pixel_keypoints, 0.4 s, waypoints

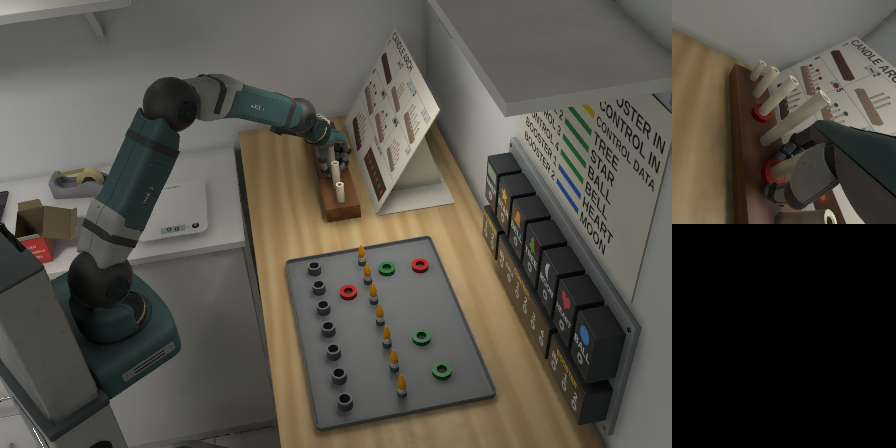R -4 -134 1844, 9 80 59, 61 -52 60, 28, tips 15 24 125, 23 69 126, 6 65 125. Base. Camera 1131, -7 -77 -64

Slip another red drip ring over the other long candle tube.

R492352500490425498504408502t500497500i500505500m500507500 B499500500
